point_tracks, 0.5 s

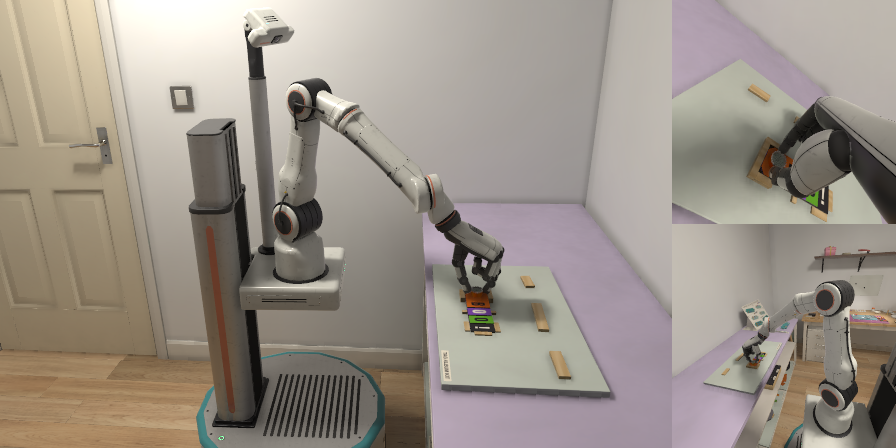R 360 159 1478, 4 93 37, 99 1 -12, 13, tips 21 43 176, 22 90 178, 10 64 89, -14 61 79, -31 59 72. Base. Camera 770, -3 -93 -37
0: (478.7, 242.5, 1.434)
1: (469.7, 285.4, 1.480)
2: (482.7, 285.7, 1.476)
3: (0.021, 0.043, 0.176)
4: (0.022, 0.090, 0.178)
5: (0.010, 0.064, 0.089)
6: (-0.014, 0.061, 0.079)
7: (-0.031, 0.059, 0.072)
base: (0.000, 0.000, 0.000)

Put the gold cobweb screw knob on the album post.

0: (478.7, 242.3, 1.433)
1: (468.4, 285.3, 1.480)
2: (484.2, 285.6, 1.475)
3: (0.012, 0.040, 0.177)
4: (0.030, 0.093, 0.178)
5: (0.010, 0.063, 0.094)
6: (-0.014, 0.060, 0.084)
7: (-0.030, 0.058, 0.075)
